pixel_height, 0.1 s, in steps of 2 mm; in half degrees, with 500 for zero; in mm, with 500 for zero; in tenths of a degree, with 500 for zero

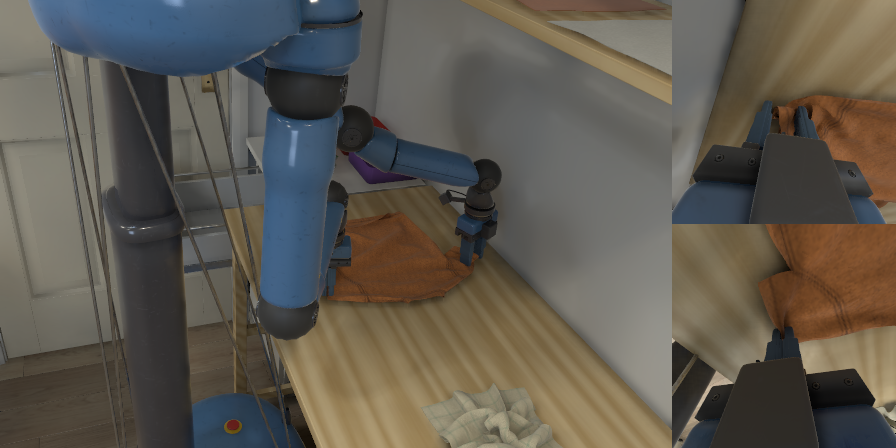R 45 862 1134, 5 100 0, 100 -5 3, 4. L 391 863 1296, 7 100 6, -74 9 -66, 34. Base. Camera 1665, 4 52 85, 100 -7 0

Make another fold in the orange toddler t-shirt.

R327287402500500500496 L473253402 B500500500
